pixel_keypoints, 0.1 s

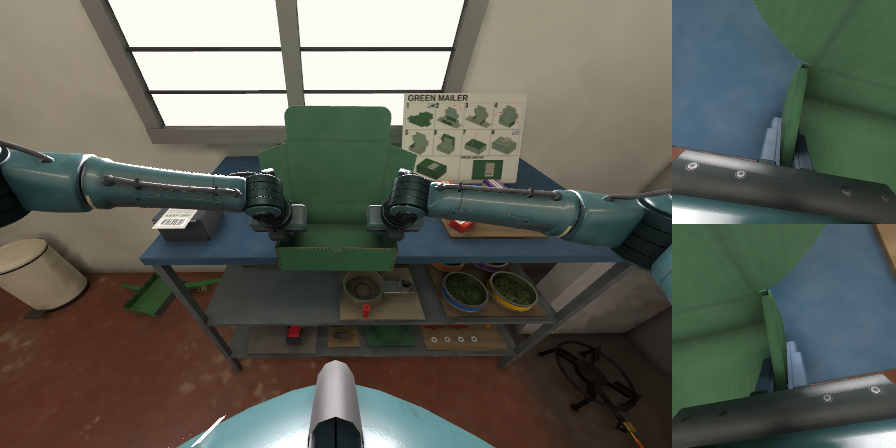R 121 18 576, 1 29 96, 100 -1 -1, 9. L -119 17 574, 0 29 96, 100 0 0, 9. Base. Head 0 40. Camera 1248, 0 -77 -64

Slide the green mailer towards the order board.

R558486500543509500551509500 L440485500456509500448509500 B501495504
